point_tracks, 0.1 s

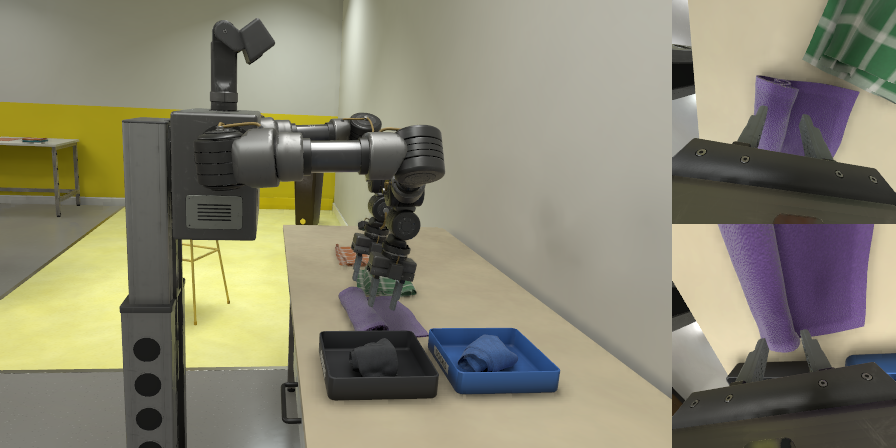R 115 197 1357, -22 96 18, 96 19 20, 46. L 82 153 1550, -22 96 19, 96 19 20, 46. Base. Camera 1385, 5 -97 -22
0: (392.9, 256.4, 1.335)
1: (368.7, 300.0, 1.350)
2: (393.7, 304.1, 1.363)
10: (373.9, 236.8, 1.528)
11: (374.8, 278.8, 1.557)
12: (352.8, 275.0, 1.544)
base: (0.000, 0.000, 0.000)

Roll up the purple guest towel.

0: (379.3, 256.1, 1.328)
1: (361.9, 302.6, 1.348)
2: (388.8, 302.5, 1.360)
10: (361.8, 236.4, 1.522)
11: (370.5, 277.4, 1.554)
12: (346.8, 277.2, 1.542)
